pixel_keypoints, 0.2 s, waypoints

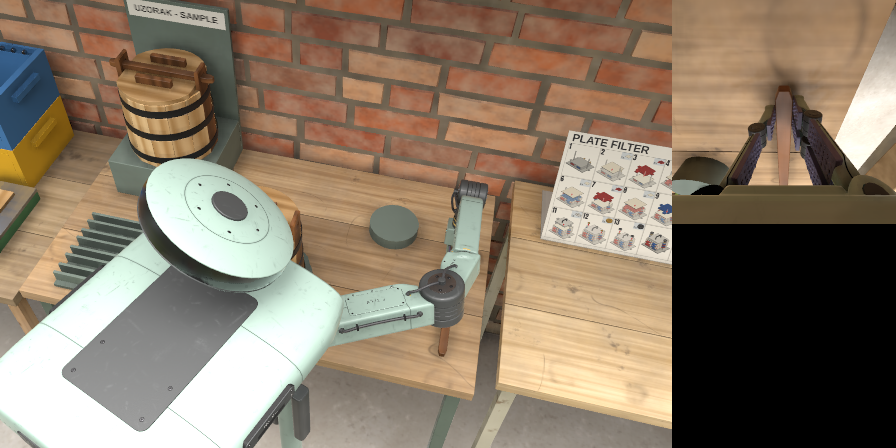R 320 120 1777, -7 78 62, 97 19 -12, 20. Base. Camera 1423, 3 -66 -75

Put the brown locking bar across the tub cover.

R626500490614551489621553491 B500500500
